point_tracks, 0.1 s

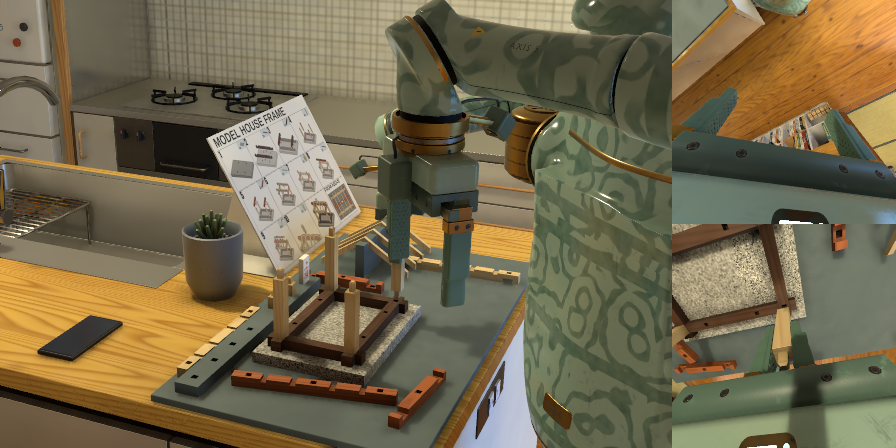R 105 49 1590, -1 94 33, 39 -30 87, 17. L 85 43 908, -1 94 34, 35 33 -88, 110. Base. Camera 732, 1 -94 -34
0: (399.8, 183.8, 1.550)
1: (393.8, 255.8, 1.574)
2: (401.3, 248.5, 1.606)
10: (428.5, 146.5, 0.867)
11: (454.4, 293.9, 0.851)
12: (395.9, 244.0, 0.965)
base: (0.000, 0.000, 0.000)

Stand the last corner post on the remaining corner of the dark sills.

0: (398.1, 186.9, 1.552)
1: (394.2, 256.8, 1.585)
2: (398.3, 252.7, 1.602)
10: (428.0, 146.8, 0.867)
11: (454.0, 294.2, 0.851)
12: (395.5, 244.3, 0.965)
base: (0.000, 0.000, 0.001)
